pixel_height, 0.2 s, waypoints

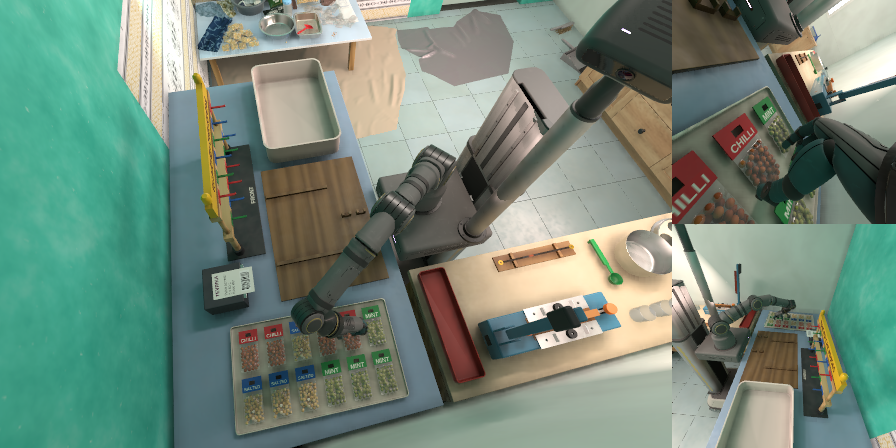R 76 960 128, 8 96 -25, 98 -3 19, 38, tips 13 5 105, 13 73 105, 5 36 62. Base. Camera 1001, 3 90 44, 100 -3 0

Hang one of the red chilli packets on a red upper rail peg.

R351333026501500501501t500500500i500500500m500500500 B500500500
